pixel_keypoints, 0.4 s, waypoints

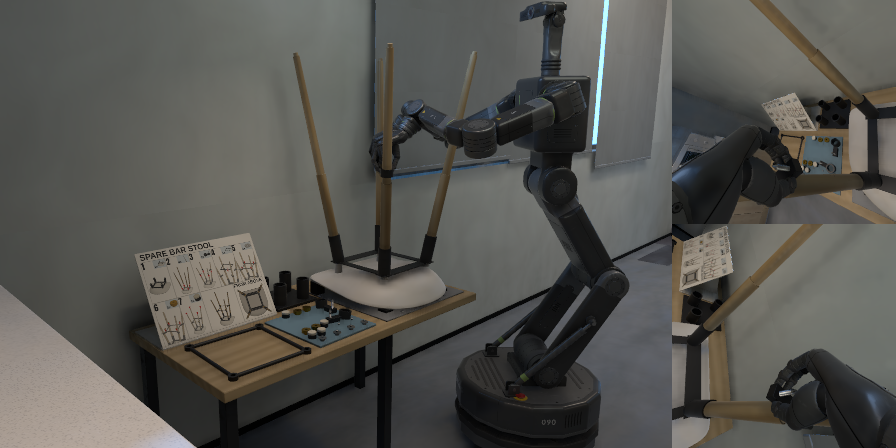R 178 -256 2293, -6 89 45, -100 -7 1, 16, tips 15 30 125, 25 61 125, 7 62 125, -10 43 56, -22 42 51. L 168 -179 1935, -4 100 -4, 100 4 -2, 16, tips 15 -31 124, 23 -62 125, 7 -62 125, -10 -43 56, -22 -42 51. Base. Camera 1266, 0 -98 -21

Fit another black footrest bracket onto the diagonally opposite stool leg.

R546367500546411500541410500t503524491i497489496m499489495r500500500l501499500 L550376505552428505545429505t501477492i499510497m498511496r500501500l500500500 B500499500
